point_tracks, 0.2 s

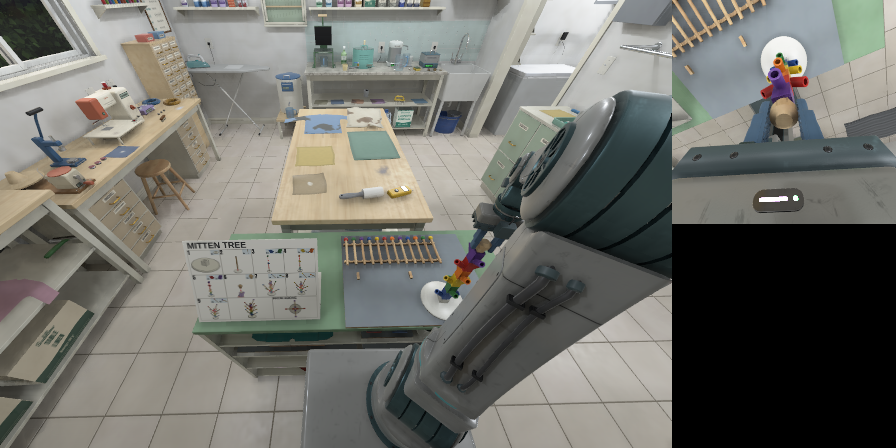R 390 57 594, 0 69 72, 95 21 -21, 31. Base. Camera 1605, 0 -69 -72
0: (506.7, 211.4, 0.508)
1: (471.5, 242.2, 0.600)
2: (492.3, 246.7, 0.589)
base: (0.000, 0.000, 0.000)

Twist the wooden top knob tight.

0: (507.0, 211.0, 0.507)
1: (473.3, 242.2, 0.598)
2: (490.8, 246.1, 0.589)
